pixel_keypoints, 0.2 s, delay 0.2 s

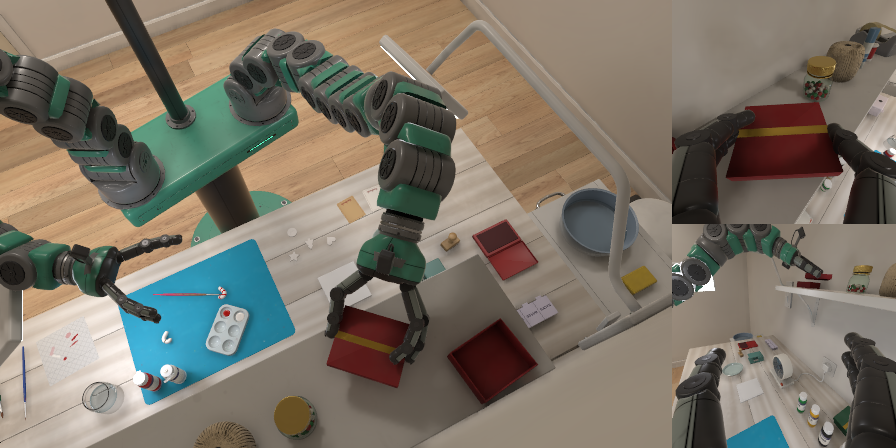R -306 91 830, 100 8 -2, -8 83 -55, 126, tips 0 -75 146, 12 74 147, -12 74 147. L 47 161 649, -26 97 3, -92 -26 29, 87, tips 0 56 146, 12 -39 147, -12 -56 146. Camera 1938, -5 -44 -89

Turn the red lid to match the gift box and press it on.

R260567500 L559545494506655491569687497t500487501i500500500m500520500
